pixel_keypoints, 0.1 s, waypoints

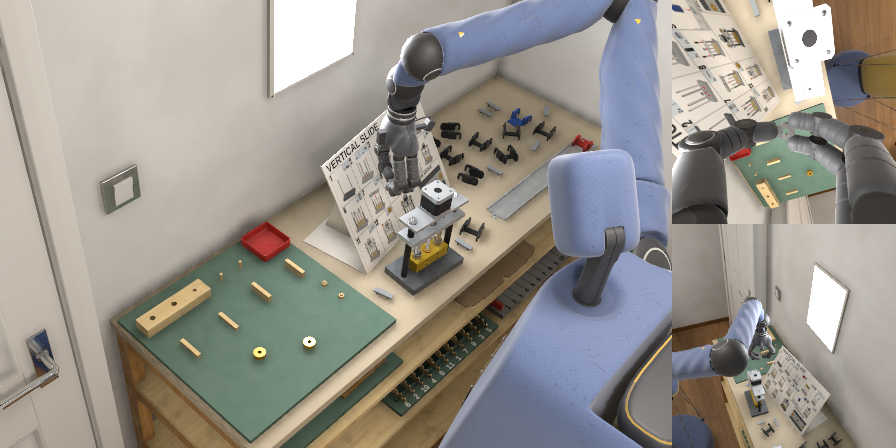R 125 -88 1866, -6 75 66, 39 62 -68, 10, tips 0 -19 158, 15 14 160, -15 15 160. Base. Camera 2334, 6 -73 -68

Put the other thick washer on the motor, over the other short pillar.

R584360506575421504580430507t500502499i500499500m500499500
